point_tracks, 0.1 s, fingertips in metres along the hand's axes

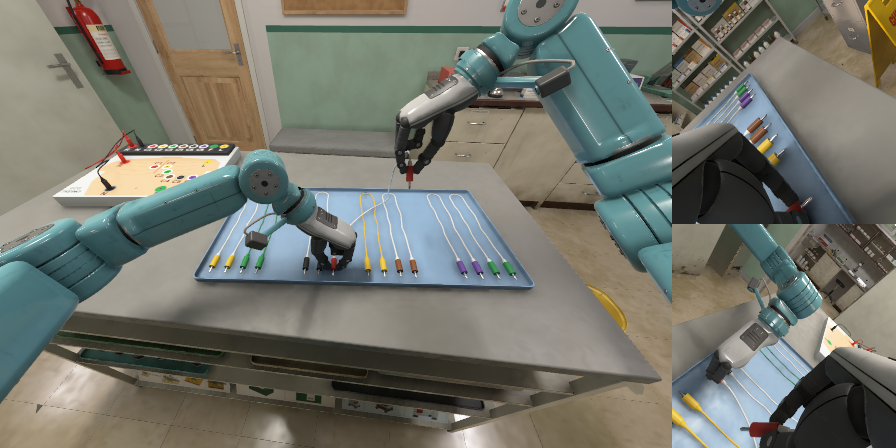R 132 -102 396, -3 73 68, -100 -3 -1, 0, tips 16 37 124, 17 58 125, 7 45 63. L -3 83 453, 0 73 69, -100 -2 1, 1, tips 15 -34 124, 16 -56 125, 7 -44 67. Base. Head 0 43. Camera 389, 0 -73 -68
0: (432.0, 87.6, 0.314)
1: (415.6, 165.5, 0.396)
2: (404.3, 165.1, 0.396)
3 thumb: (0.016, 0.037, 0.124)
4 index: (0.017, 0.058, 0.125)
5 middle: (0.007, 0.045, 0.063)
10: (333.7, 220.3, 0.371)
11: (328.6, 263.9, 0.453)
12: (338.7, 264.1, 0.453)
13 thumb: (0.015, -0.034, 0.124)
14 index: (0.016, -0.056, 0.125)
15 middle: (0.007, -0.044, 0.067)
base: (0.000, 0.000, 0.000)
head: (0.001, 0.751)

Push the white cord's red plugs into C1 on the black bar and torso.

0: (431.8, 87.5, 0.314)
1: (415.4, 165.3, 0.396)
2: (404.1, 165.0, 0.396)
3 thumb: (0.018, 0.051, 0.119)
4 index: (0.019, 0.044, 0.119)
10: (333.7, 218.5, 0.368)
11: (328.6, 262.7, 0.450)
12: (338.6, 262.9, 0.450)
13 thumb: (0.016, -0.044, 0.121)
14 index: (0.017, -0.047, 0.122)
15 middle: (0.007, -0.044, 0.064)
head: (0.003, 0.749)
